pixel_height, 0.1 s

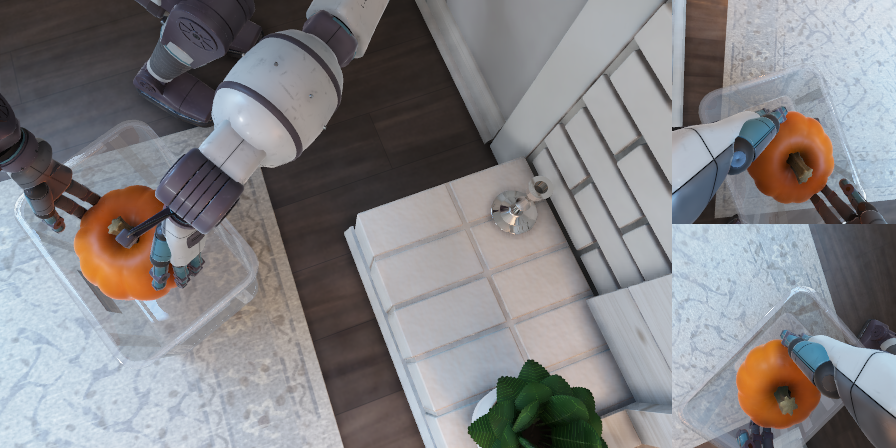R -369 817 231, 69 54 -49, -38 84 39, 35, tips 73 128 91, 38 177 120, 6 190 126. L -314 820 239, -77 50 40, -30 -83 47, 36, tips 72 -128 92, 38 -180 116, 6 -189 126. Camera 968, 0 96 28, 100 0 0

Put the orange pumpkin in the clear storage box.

R117234147493500490485t500500500i498480517m501472523 L132217142505506508485t501500500i497534527m503509508
